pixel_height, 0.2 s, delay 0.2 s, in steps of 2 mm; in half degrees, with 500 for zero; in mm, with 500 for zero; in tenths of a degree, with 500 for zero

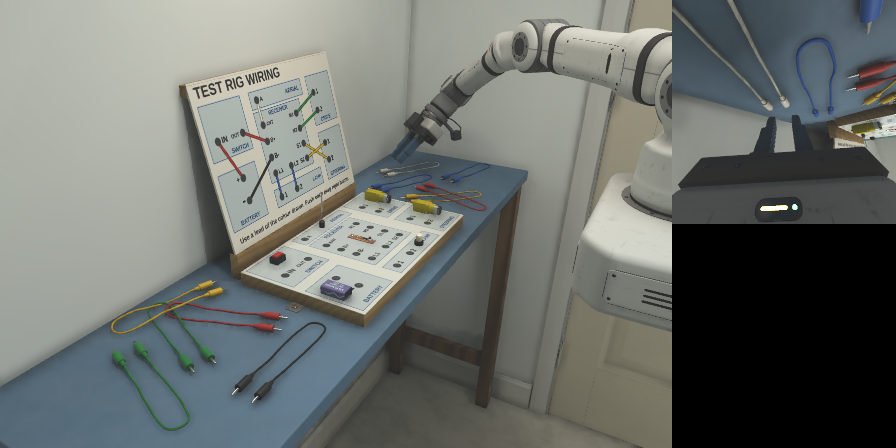R 164 471 1418, -66 71 -23, 33 0 -95, 22. Base. Camera 1346, 0 43 90, 100 0 0

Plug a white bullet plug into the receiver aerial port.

R393166423495501514500 B500500500
